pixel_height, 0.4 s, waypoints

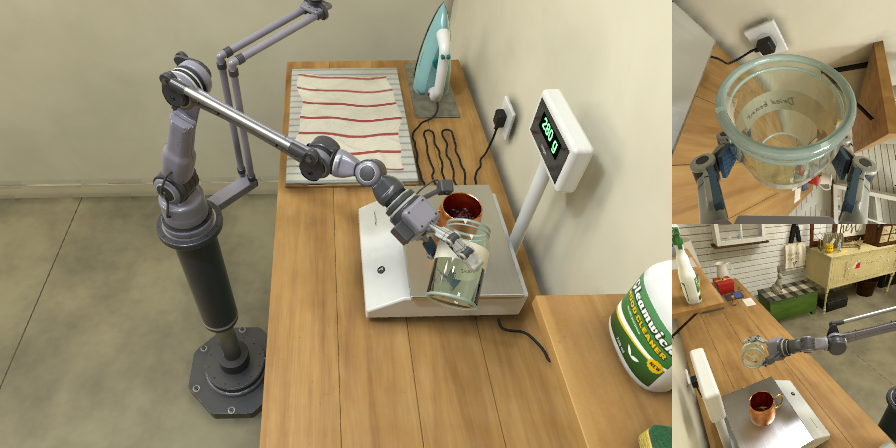R 225 709 520, 68 38 -63, 10 -90 -43, 86. Camera 952, 0 75 66, 100 0 0

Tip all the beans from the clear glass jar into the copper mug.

R460298223534501489484
